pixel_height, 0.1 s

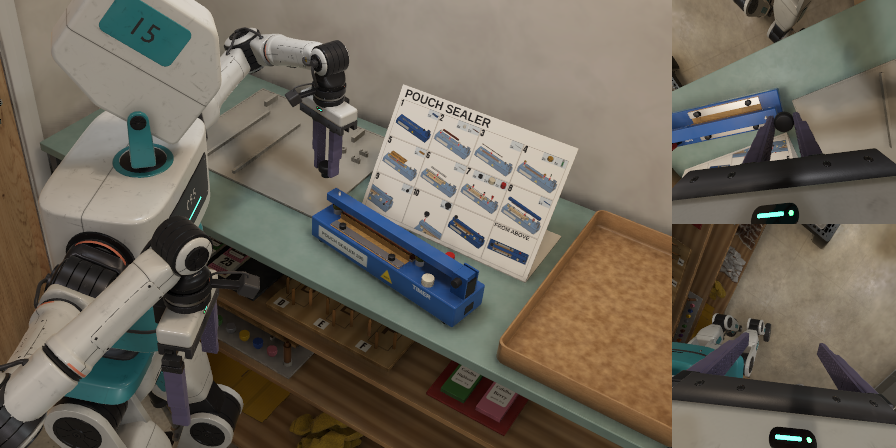R -173 984 839, 0 100 0, -18 0 -98, 128. L 15 1082 1524, 0 100 0, -66 0 75, 34. Base. Camera 1250, 2 63 77, 100 -3 0

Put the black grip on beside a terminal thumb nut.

R195379265 L330168173500482500493 B500500500
